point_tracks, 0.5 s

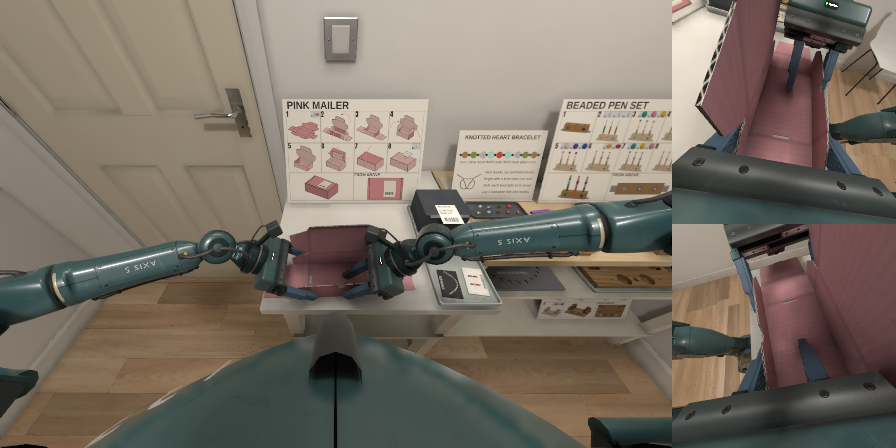R 29 137 508, -72 49 50, 0 -72 70, 40. L -57 119 520, 81 37 45, 5 73 -69, 91. Base. Head 0 46. Camera 477, 0 -70 -72
0: (392.6, 262.1, 0.448)
1: (348.6, 295.9, 0.487)
2: (347.4, 271.9, 0.529)
10: (260.9, 259.0, 0.466)
11: (309.9, 297.2, 0.482)
12: (311.1, 254.7, 0.558)
base: (0.000, 0.000, 0.000)
head: (-0.001, 0.802)

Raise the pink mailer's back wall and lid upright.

0: (392.0, 263.6, 0.452)
1: (348.8, 297.7, 0.490)
2: (347.7, 273.9, 0.533)
10: (262.3, 261.0, 0.472)
11: (310.3, 298.7, 0.489)
12: (311.4, 257.2, 0.565)
